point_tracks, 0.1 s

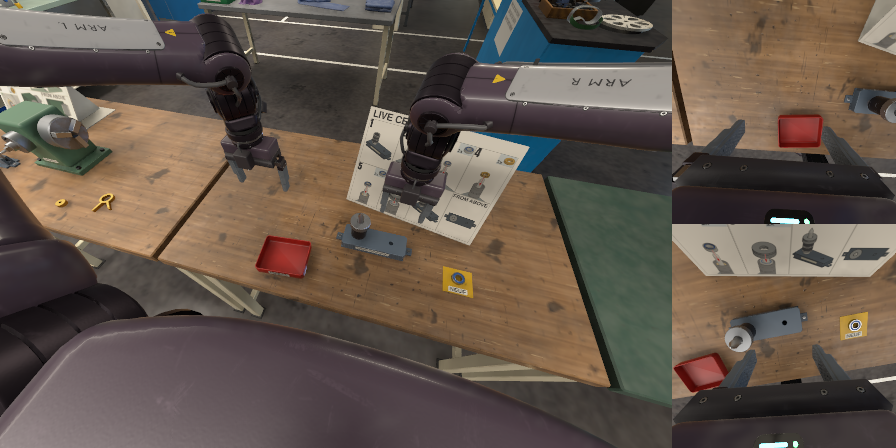R 157 -29 542, 1 56 83, 93 30 -21, 80. L -183 -108 576, 0 56 83, 96 22 -15, 110. Base. Camera 1477, 0 -56 -83
0: (415.9, 173.2, 0.443)
1: (380.9, 205.0, 0.553)
2: (422.8, 217.0, 0.532)
10: (247.3, 138.6, 0.477)
11: (286.5, 185.0, 0.567)
12: (239.2, 175.2, 0.586)
base: (0.000, 0.000, 0.000)

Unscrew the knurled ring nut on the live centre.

0: (389.1, 170.1, 0.460)
1: (360.2, 200.5, 0.571)
2: (399.4, 213.5, 0.549)
10: (244.2, 142.1, 0.492)
11: (282.8, 186.7, 0.582)
12: (236.7, 177.0, 0.601)
